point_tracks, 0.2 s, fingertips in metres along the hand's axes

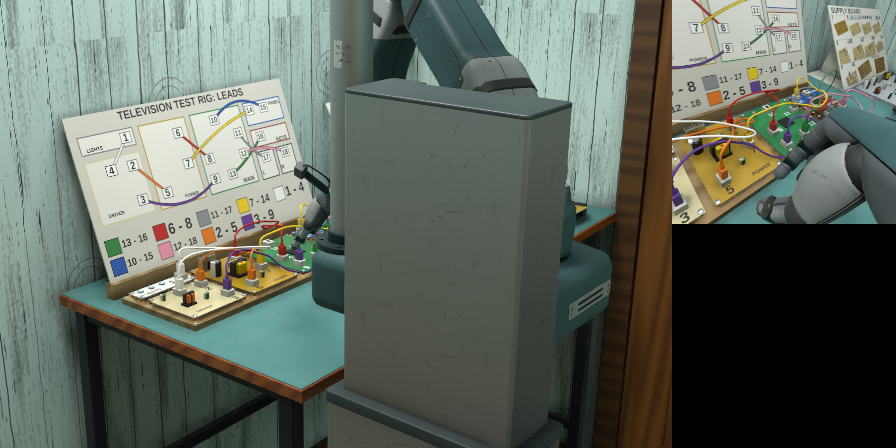R -66 27 1726, -56 75 35, 17 -30 94, 12, tips 15 28 124, 15 66 126, 6 44 75. Base. Camera 698, 0 -95 -31
0: (335.6, 187.4, 1.685)
1: (296.6, 240.8, 1.711)
2: (300.2, 235.2, 1.741)
3 thumb: (0.015, 0.028, 0.124)
4 index: (0.015, 0.066, 0.126)
5 middle: (0.006, 0.044, 0.075)
base: (0.000, 0.000, 0.000)

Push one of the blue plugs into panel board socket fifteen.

0: (335.6, 187.5, 1.685)
1: (296.6, 240.8, 1.712)
2: (300.3, 235.2, 1.742)
3 thumb: (0.015, 0.027, 0.124)
base: (0.051, 0.000, 0.005)
